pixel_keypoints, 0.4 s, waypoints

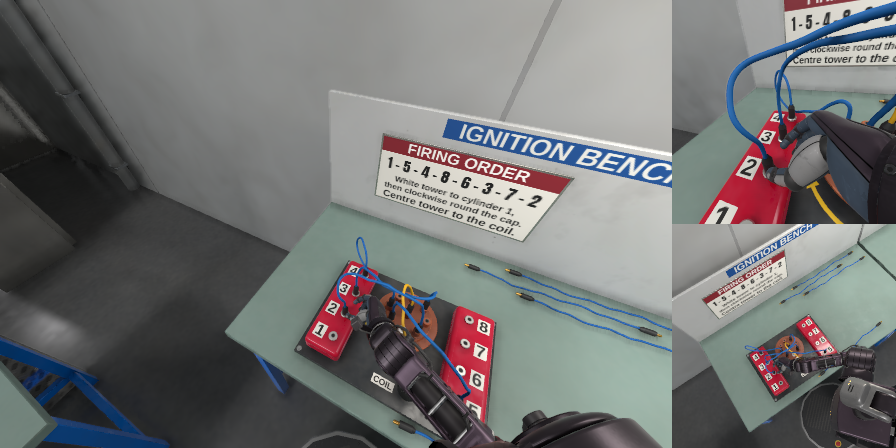R 44 222 673, -61 26 75, 49 -61 62, 18, tips 13 19 104, 13 62 105, 5 37 63, -8 34 55, -18 33 49. Base. Camera 1567, 0 -70 -72

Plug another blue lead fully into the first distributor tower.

R556626488517634493522620486t500500500i499499500m500500500r500500500l500500500 B500500500
